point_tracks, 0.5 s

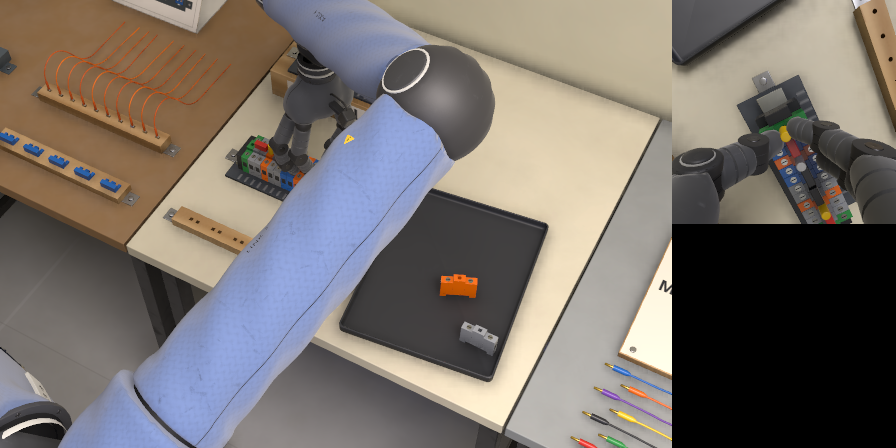R -23 -103 1673, 2 68 73, -85 39 -34, 16, tips 0 -12 177, 15 12 177, -15 42 178. Base. Camera 2181, -2 -60 -80
0: (318.0, 100.8, 1.585)
1: (330.0, 154.2, 1.679)
2: (310.5, 162.7, 1.667)
3: (0.000, -0.012, 0.177)
4: (0.015, 0.012, 0.177)
5: (-0.015, 0.042, 0.178)
base: (0.000, 0.000, 0.000)

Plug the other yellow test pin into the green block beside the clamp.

0: (318.6, 104.5, 1.592)
1: (326.5, 159.2, 1.684)
2: (315.1, 164.2, 1.677)
3: (0.000, -0.007, 0.175)
4: (0.015, 0.004, 0.174)
